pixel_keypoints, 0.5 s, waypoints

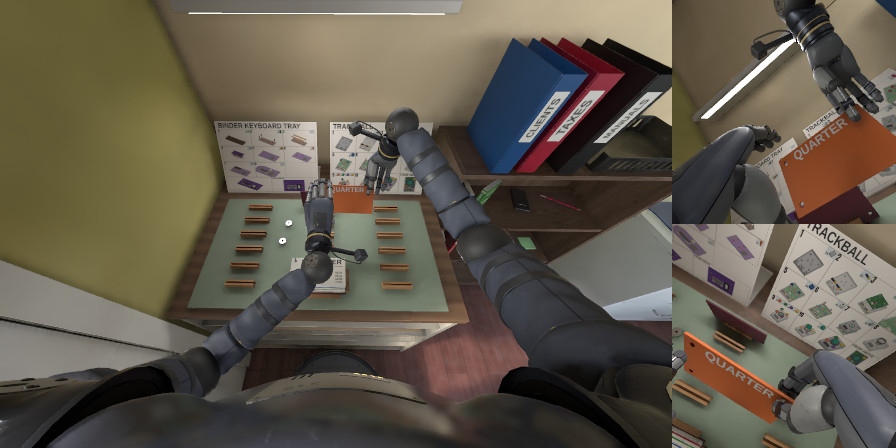R 100 -103 685, -18 87 46, 1 -46 89, 0, tips 16 41 124, 21 55 125, 4 55 125, -13 49 122, -28 51 109. L -26 -57 665, 1 -28 96, 0 96 28, 96, tips 15 19 119, 21 -113 120, 4 -113 121, -12 -114 118, -27 -108 99. Base. Head 0 54. Camera 716, 0 -58 -81

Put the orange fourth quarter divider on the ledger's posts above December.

R534388511525450495524446508t501513495i500493498m500496498r500500500l500500500 L504488551504492544504438525t500500500i500500500r500501499l499498498 B500500500
